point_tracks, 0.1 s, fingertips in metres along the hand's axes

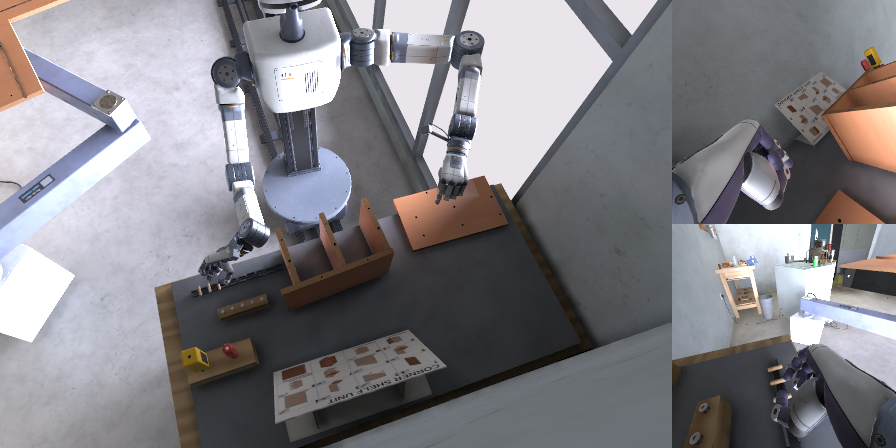R -375 183 1415, -16 89 42, -97 -22 10, 7, tips 17 31 107, 18 63 108, 6 43 74, -10 40 66, -21 39 60. L 303 -71 1341, -19 83 53, 13 -51 85, 0, tips 21 -44 80, 17 -48 125, 6 -44 74, -10 -40 66, -22 -39 60. Base. Camera 1412, 0 -43 -90
0: (216.2, 248.2, 1.364)
1: (218.5, 282.8, 1.413)
2: (210.3, 280.8, 1.416)
3 thumb: (0.017, 0.031, 0.107)
4 index: (0.018, 0.063, 0.108)
5 middle: (0.006, 0.043, 0.074)
6 ring: (-0.010, 0.040, 0.066)
7 little: (-0.021, 0.039, 0.060)
10: (451.1, 162.4, 1.278)
11: (437.6, 197.4, 1.350)
12: (438.0, 200.6, 1.333)
13 thumb: (0.021, -0.044, 0.080)
14 index: (0.017, -0.048, 0.125)
15 middle: (0.006, -0.044, 0.074)
16 ring: (-0.010, -0.040, 0.066)
17 little: (-0.022, -0.039, 0.060)
base: (0.000, 0.000, 0.000)

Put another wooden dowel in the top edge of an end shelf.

0: (217.0, 249.5, 1.373)
1: (219.2, 283.8, 1.422)
2: (211.0, 281.8, 1.425)
4 index: (0.017, 0.063, 0.108)
5 middle: (0.006, 0.043, 0.075)
6 ring: (-0.011, 0.040, 0.066)
10: (451.2, 162.4, 1.278)
11: (437.6, 197.4, 1.350)
12: (438.0, 200.6, 1.333)
13 thumb: (0.021, -0.045, 0.080)
14 index: (0.017, -0.048, 0.124)
16 ring: (-0.010, -0.041, 0.067)
